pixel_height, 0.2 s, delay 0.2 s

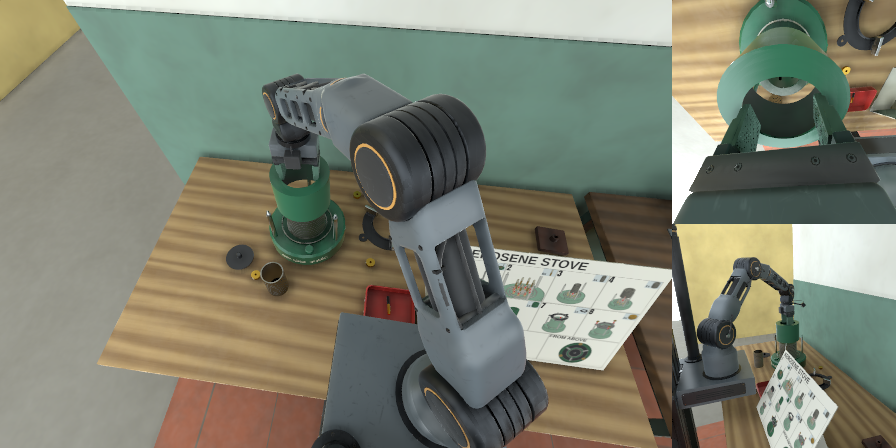R -84 536 474, 1 100 -1, 100 -1 -6, 67. Base. Head 9 58. Camera 820, 0 85 52, 100 0 0

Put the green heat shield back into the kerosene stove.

R302190208500500500505 B500500500
